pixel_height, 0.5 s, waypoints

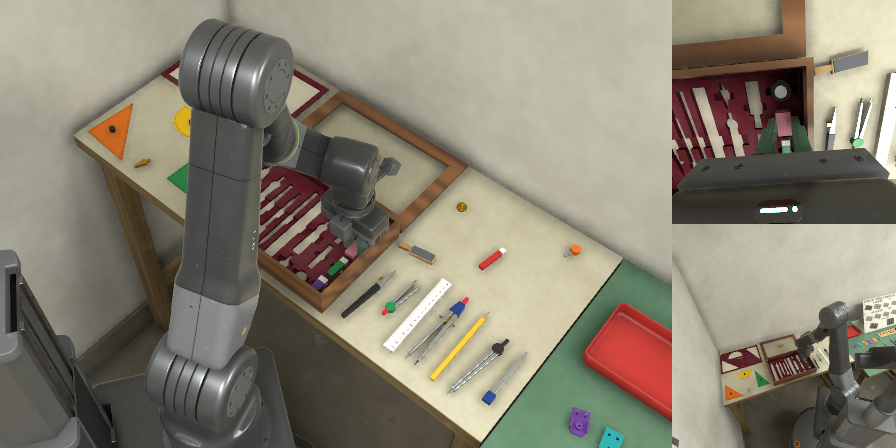R 40 1119 811, 5 100 5, 76 0 -65, 20. Base. Camera 1148, 0 79 61, 100 0 0

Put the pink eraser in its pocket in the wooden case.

R355246023493500505510 B500500500
